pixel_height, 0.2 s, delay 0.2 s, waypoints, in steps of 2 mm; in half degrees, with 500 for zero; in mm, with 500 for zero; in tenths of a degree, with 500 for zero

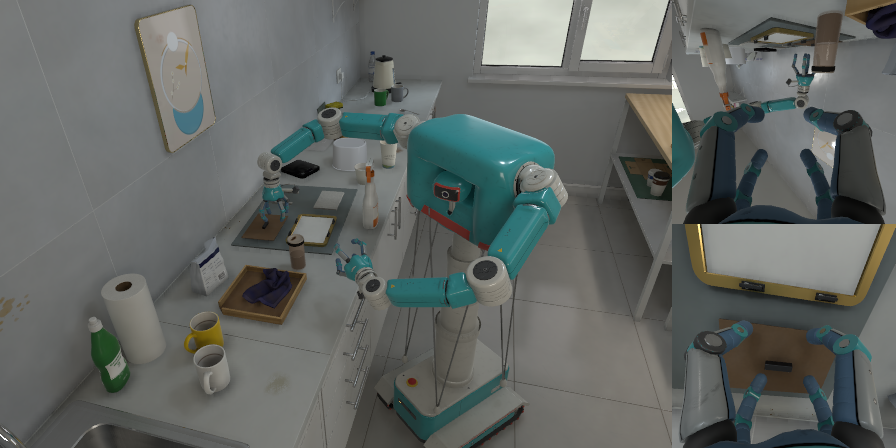R -279 928 1585, -2 100 -4, -75 -4 -66, 80, tips 0 -52 123, 40 0 123, 0 42 123, -38 0 123. L -10 837 1191, -37 0 93, -66 71 -26, 60, tips 0 37 123, 37 0 123, 0 -37 123, -37 0 123. Base. Camera 1852, -3 53 85, 100 5 0

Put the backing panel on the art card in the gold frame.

R265213463504518497468t500518500i488500500m500485500r511500500 L345251507500500500499t500500500i500500500m500500500r500500500 B500500500
